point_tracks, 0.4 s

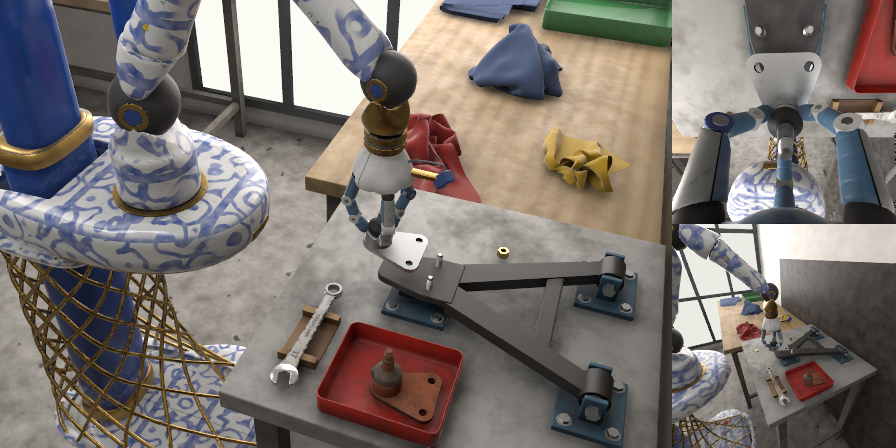R 68 5 1082, 0 77 64, -79 39 -47, 32, tips 0 -23 146, 21 13 146, -21 13 146. Base. Camera 801, 0 -78 -62
0: (383.0, 161.5, 1.006)
1: (392.3, 219.7, 1.095)
2: (366.3, 233.0, 1.070)
3: (0.000, -0.023, 0.146)
4: (0.021, 0.013, 0.146)
5: (-0.021, 0.013, 0.146)
base: (0.000, 0.000, 0.000)

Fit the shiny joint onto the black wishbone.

0: (388.9, 161.1, 1.002)
1: (394.0, 221.5, 1.087)
2: (375.6, 231.0, 1.070)
3: (0.000, -0.002, 0.135)
4: (-0.007, -0.001, 0.129)
5: (0.008, -0.003, 0.128)
base: (0.000, 0.000, 0.001)
